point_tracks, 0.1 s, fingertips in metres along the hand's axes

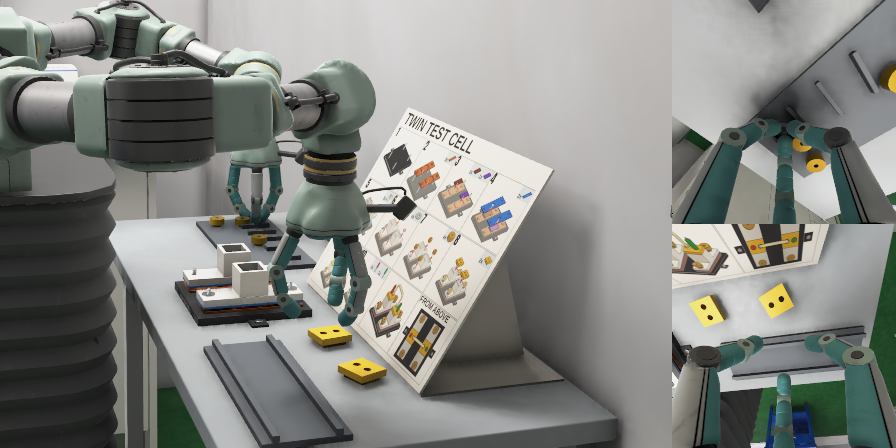R -13 93 1297, -4 96 27, -32 24 -91, 55, tips 0 -35 146, 31 17 147, -31 18 147. L -142 -16 1954, -4 96 26, 13 27 -95, 9, tips 0 13 146, 12 -6 147, -11 -5 145. Base. Camera 535, 4 -96 -27
0: (327.8, 203.5, 1.264)
1: (334.5, 293.9, 1.331)
2: (313.0, 313.9, 1.262)
3 thumb: (0.000, -0.035, 0.146)
4 index: (0.031, 0.017, 0.147)
5 middle: (-0.031, 0.018, 0.147)
10: (255.0, 146.2, 1.923)
11: (254.4, 215.9, 1.940)
12: (253.4, 211.6, 1.969)
13 thumb: (0.000, 0.013, 0.146)
14 index: (0.012, -0.006, 0.147)
15 middle: (-0.011, -0.005, 0.145)
base: (0.000, 0.000, 0.000)

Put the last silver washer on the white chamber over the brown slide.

0: (327.9, 203.5, 1.264)
1: (334.6, 293.9, 1.331)
2: (313.0, 314.1, 1.262)
3 thumb: (0.000, -0.035, 0.147)
4 index: (0.030, 0.017, 0.147)
10: (255.0, 146.9, 1.924)
11: (254.4, 216.7, 1.941)
12: (253.4, 212.1, 1.970)
14 index: (0.011, -0.006, 0.146)
15 middle: (-0.012, -0.007, 0.147)
